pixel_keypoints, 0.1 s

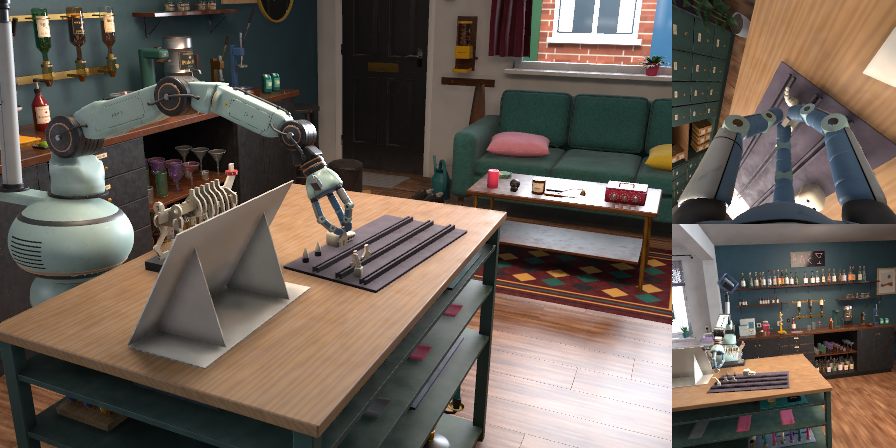R 19 7 1689, 45 89 -2, -69 36 63, 9, tips 0 -10 147, 13 7 147, -12 6 147. Base. Camera 683, 0 -95 -32

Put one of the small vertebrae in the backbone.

R480415497504478497499483494t500500500i491499497m508499497
